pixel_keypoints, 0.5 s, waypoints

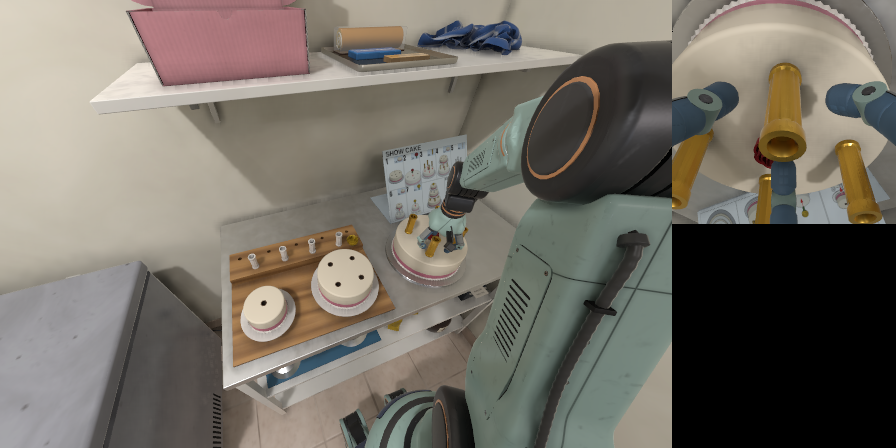R 305 55 690, 6 60 80, -73 -52 45, 60, tips 0 -39 147, 32 18 147, -32 18 147. Base. Head -21 45. Camera 683, 0 -71 -71

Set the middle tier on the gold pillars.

R606471434620535412568492468t500457500i539523500m462523499
